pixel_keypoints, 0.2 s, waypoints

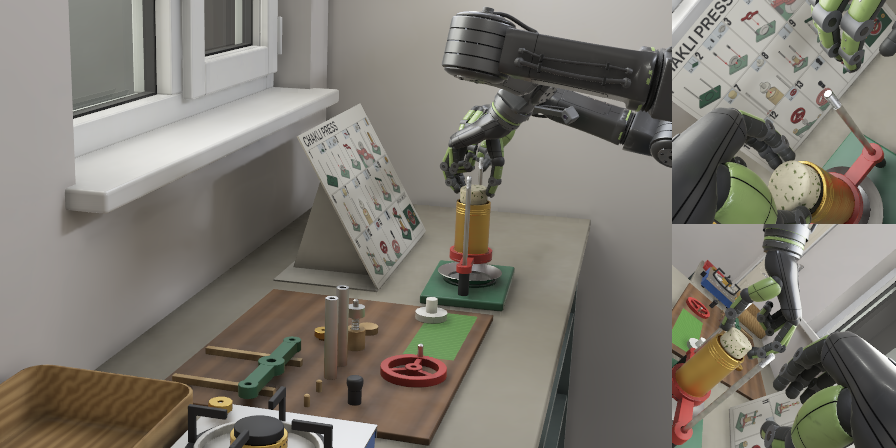R 268 -119 1991, -46 87 -19, -35 -37 -86, 30, tips 15 25 124, 21 69 126, 4 69 125, -12 70 122, -28 72 109. L 238 -64 1861, -2 97 26, 82 16 -54, 42, tips 15 -16 124, 23 -73 125, 6 -74 125, -10 -41 64, -21 -39 57. Base. Camera 588, 2 -97 -25

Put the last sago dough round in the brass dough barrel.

R671320500647412501640393499t500500500m500500500r500500500l500500500 L639343501650450502621443500t500498500i500501500m500501500r500500500l500500500 B500500500
